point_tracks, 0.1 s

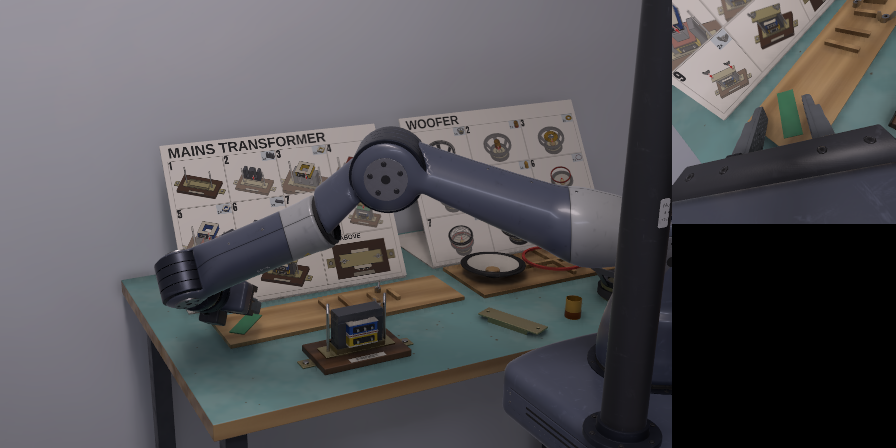R -158 132 1534, 26 24 93, 95 10 -29, 45. Base. Camera 689, 0 -94 -33
0: (210.1, 291.0, 1.422)
1: (220.1, 301.3, 1.544)
2: (257.0, 306.3, 1.525)
base: (0.000, 0.000, 0.000)

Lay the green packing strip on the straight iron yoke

0: (210.5, 292.6, 1.422)
1: (220.6, 302.5, 1.544)
2: (257.4, 307.5, 1.525)
base: (0.000, 0.000, -0.001)
